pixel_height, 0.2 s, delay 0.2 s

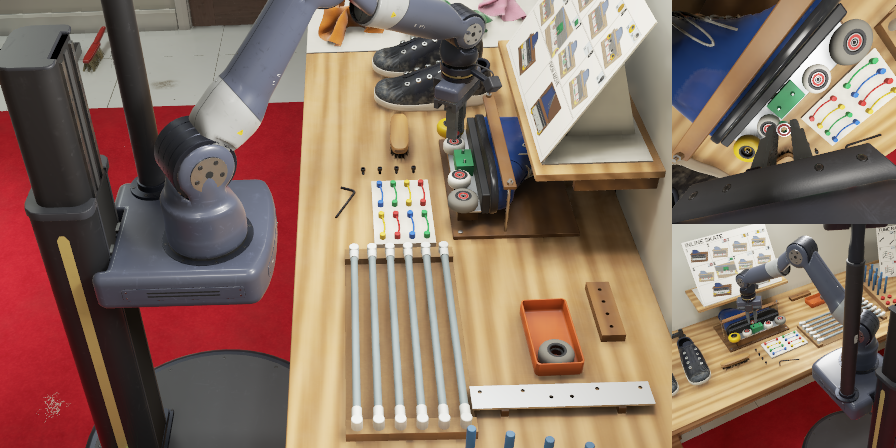R 198 1017 1534, 0 100 -1, -51 -1 -86, 20. Base. Camera 1144, -2 63 78, 100 4 0

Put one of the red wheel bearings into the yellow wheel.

R452107122501507500490 B500500500
